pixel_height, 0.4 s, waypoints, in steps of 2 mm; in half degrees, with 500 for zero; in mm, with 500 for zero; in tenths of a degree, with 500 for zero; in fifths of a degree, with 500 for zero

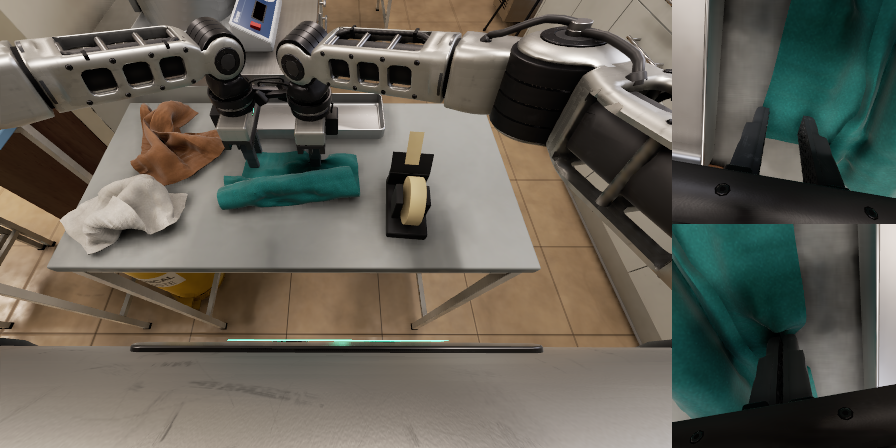R -41 436 381, 0 100 0, 0 0 100, 2. L -164 435 389, 0 100 0, 0 0 -100, 28. Base. Head 0 62. Camera 1253, 0 88 47, 100 0 0

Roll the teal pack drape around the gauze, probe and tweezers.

R315158408500500500501 L255154407 B500500500 E501500
